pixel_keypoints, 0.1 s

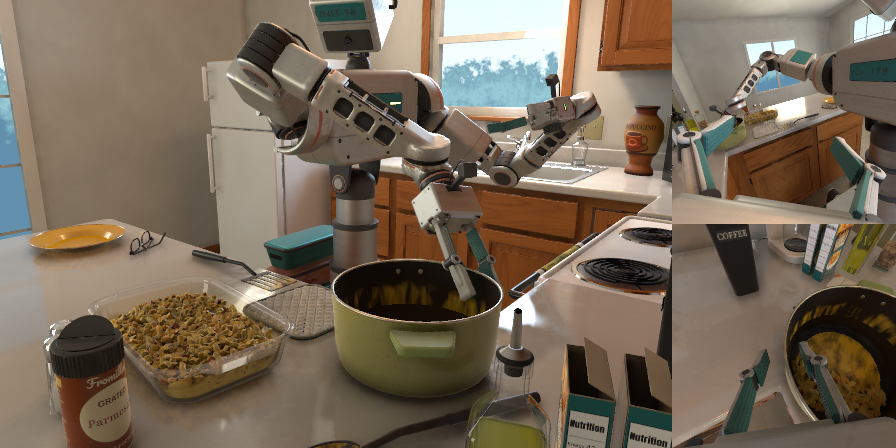R 227 99 842, 25 85 -46, -85 -4 -53, 50. L 427 -261 1333, -90 19 -40, -38 14 92, 144. Camera 412, -1 -97 -26

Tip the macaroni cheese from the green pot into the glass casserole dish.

R617500497652596487634597506 L704336500
